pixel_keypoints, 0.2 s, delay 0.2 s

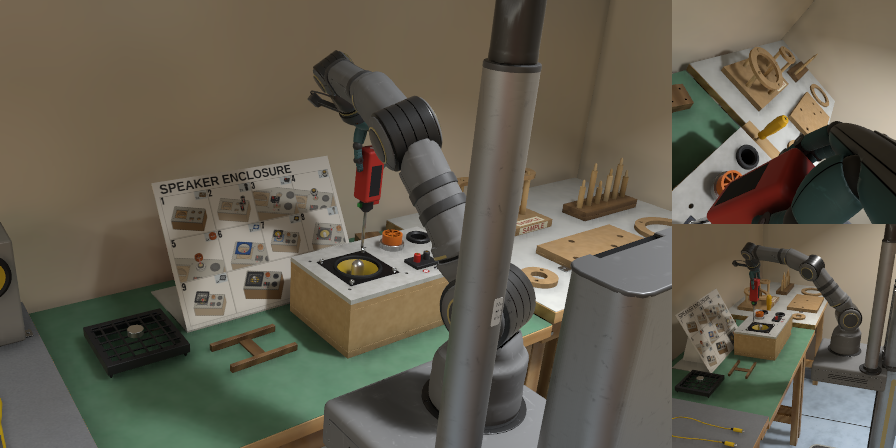R 69 -119 1370, -5 93 37, 83 -17 54, 36, tips 11 13 104, 20 61 105, 5 62 105. Base. Camera 729, 5 -92 -38

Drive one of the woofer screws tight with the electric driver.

R538316499525407502543403496t504526494i498487496m500487496 B500500500
